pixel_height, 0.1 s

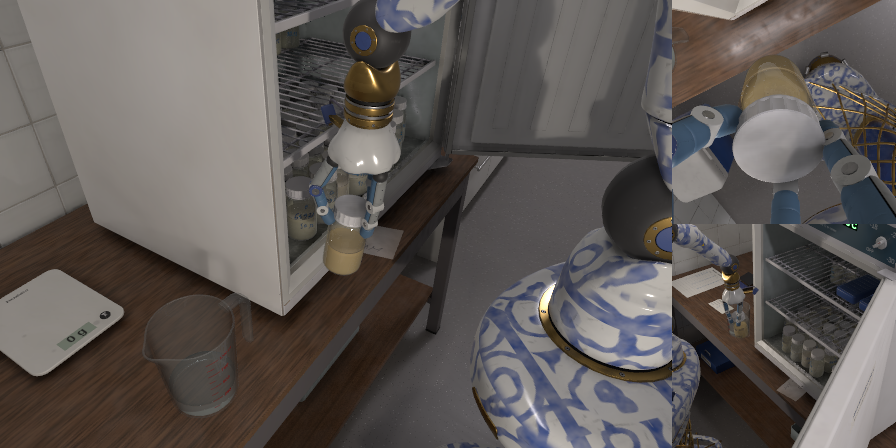R 34 393 563, -5 100 5, 100 5 3, 42, tips 0 -38 148, 17 22 157, -17 12 156. Camera 576, 1 59 81, 100 -1 0

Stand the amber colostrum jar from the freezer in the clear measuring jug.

R335232186497493497485t500515496i492485498m504495498
